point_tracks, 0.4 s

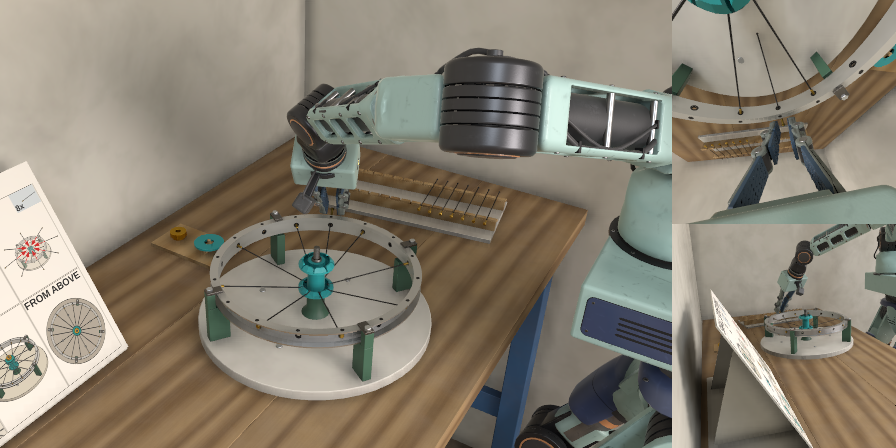R -6 -35 1293, 5 39 92, -99 -10 10, 16. Base. Camera 752, 3 -86 -51
0: (326.6, 169.8, 1.182)
1: (341.9, 203.2, 1.291)
2: (320.6, 201.2, 1.295)
base: (0.000, 0.000, 0.000)

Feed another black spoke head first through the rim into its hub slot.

0: (322.1, 183.5, 1.145)
1: (337.8, 215.9, 1.254)
2: (317.6, 214.0, 1.257)
